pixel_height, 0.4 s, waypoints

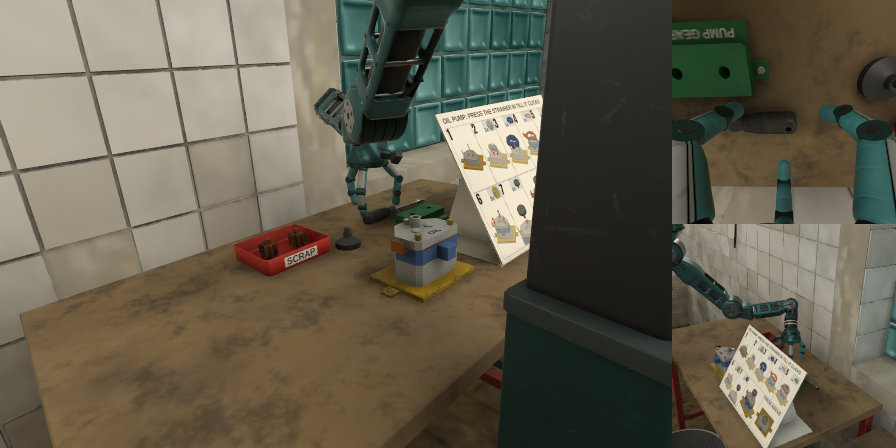R 62 292 943, 2 100 2, -99 2 -17, 97, tips 0 -61 153, 47 27 153, -47 27 153. Base. Camera 346, -3 34 94, 100 8 0

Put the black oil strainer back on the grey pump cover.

R361202057500500500469t500513500i484490489m516490487 B500500500
